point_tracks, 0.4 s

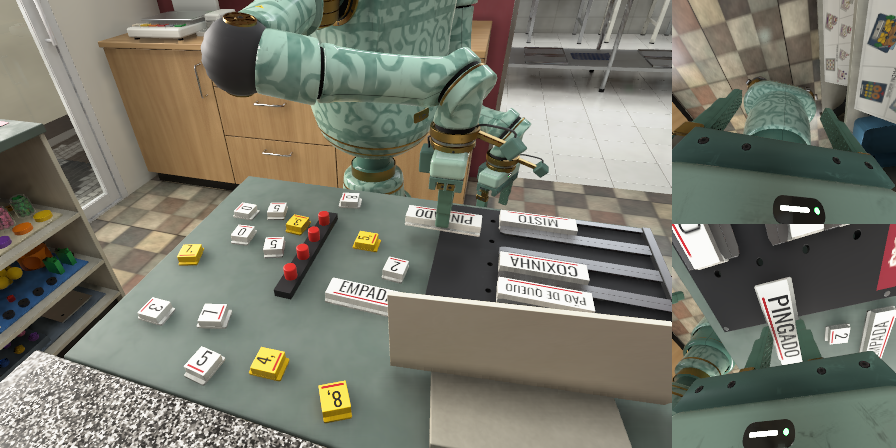R 178 -18 668, 5 81 58, -33 56 -76, 33. L 384 -35 1002, 6 81 59, -70 45 -55, 110. Base. Camera 1312, -6 -81 -58
0: (451.6, 144.2, 0.598)
1: (445.1, 203.3, 0.688)
2: (441.1, 220.7, 0.648)
10: (499.6, 165.4, 0.931)
11: (477.3, 220.6, 0.966)
12: (503.4, 198.0, 1.037)
base: (0.000, 0.000, 0.000)

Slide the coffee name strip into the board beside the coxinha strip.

0: (469.5, 146.4, 0.606)
1: (461.1, 206.2, 0.692)
2: (458.7, 220.2, 0.659)
10: (499.6, 165.4, 0.931)
11: (477.2, 220.5, 0.966)
12: (503.3, 197.9, 1.037)
